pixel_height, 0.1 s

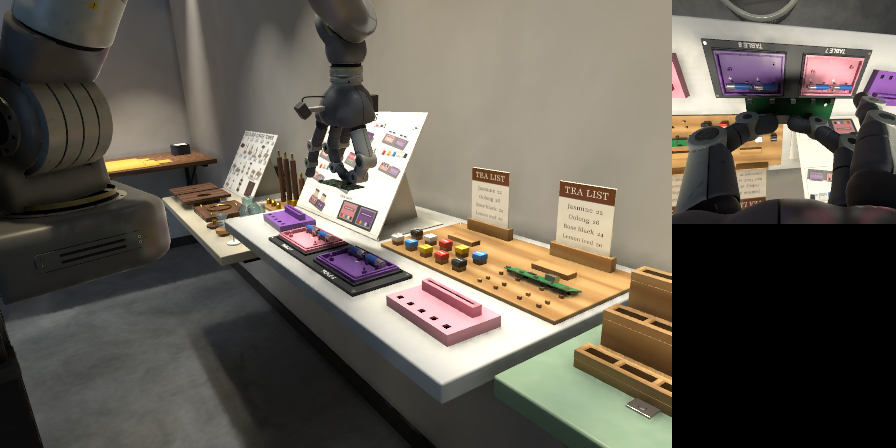R 10 171 871, -5 99 11, -49 -12 87, 10, tips 0 -19 158, 30 98 175, 0 14 161, -30 107 171. Base. Camera 327, -2 29 96, 100 7 0

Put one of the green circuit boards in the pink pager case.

R320179155500500501490t500506497i500498501m500490495r500501500 B500500500
